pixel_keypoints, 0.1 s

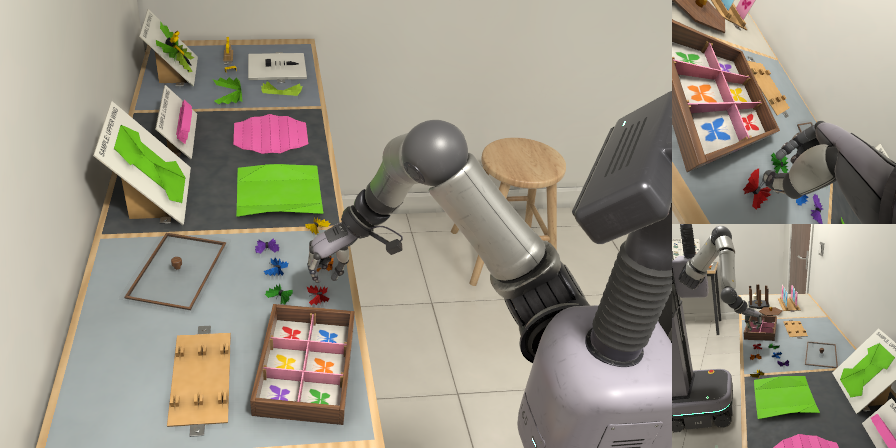R -21 101 1312, -11 77 62, -95 10 -29, 11, tips 13 21 104, 13 53 104, 5 37 62, -8 34 55. Base. Camera 982, 3 -78 -62

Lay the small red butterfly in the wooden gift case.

R487504532489575528478576532t501514496i502489496m500499499r500500499 B500500500
